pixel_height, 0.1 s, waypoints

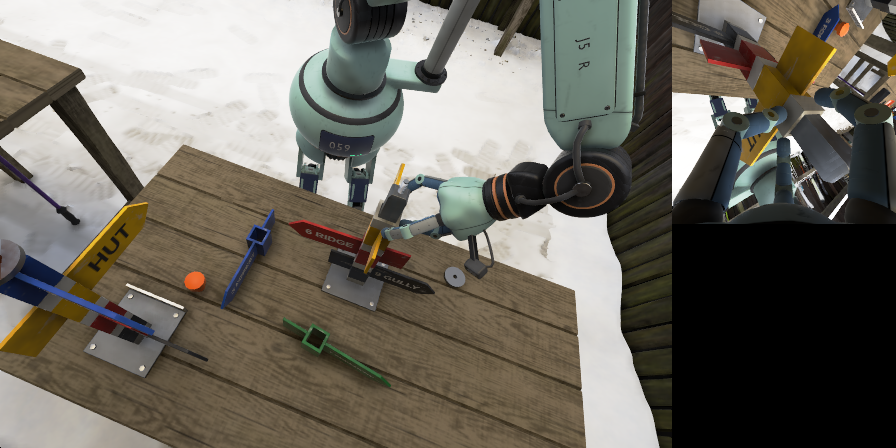R 173 432 267, -55 81 21, -75 -59 30, 46, tips 0 -5 145, 38 22 147, -38 22 147. Base. Camera 727, 11 86 50, 99 -13 0

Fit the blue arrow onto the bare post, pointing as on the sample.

R423224326500500500513t500467502i494497500m506497500 B500500500
